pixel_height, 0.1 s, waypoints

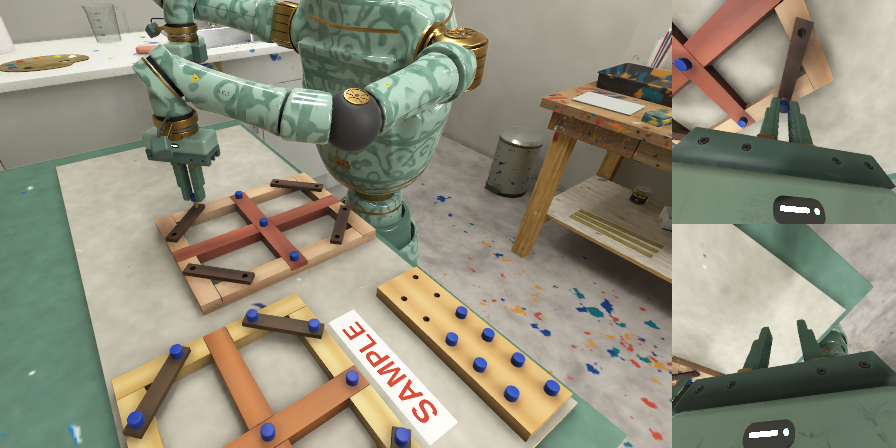R -339 314 940, -1 100 0, 18 0 98, 36. L -257 386 606, -1 100 0, -98 -1 18, 13. Base. Camera 454, 1 60 80, 100 -1 0

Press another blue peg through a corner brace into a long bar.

R193093139500499499500 L193195062500500499487 B500500500
